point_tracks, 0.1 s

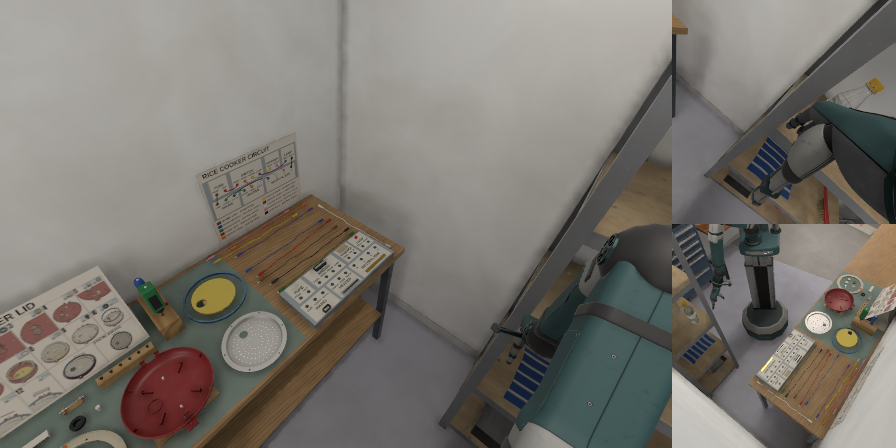R 492 325 845, -1 74 67, 64 -51 57, 72, tips 15 -12 123, 16 105 124, 6 43 74. Base. Camera 1026, 0 -75 -66
0: (535.1, 318.5, 0.765)
1: (510.5, 354.9, 0.819)
2: (520.9, 330.4, 0.872)
3: (0.015, -0.012, 0.123)
4: (0.016, 0.105, 0.124)
5: (0.006, 0.043, 0.074)
base: (0.000, 0.000, 0.000)

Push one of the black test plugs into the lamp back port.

0: (534.4, 318.3, 0.766)
1: (510.0, 354.7, 0.820)
2: (520.4, 330.3, 0.873)
4: (0.016, 0.106, 0.124)
base: (0.024, 0.001, 0.073)
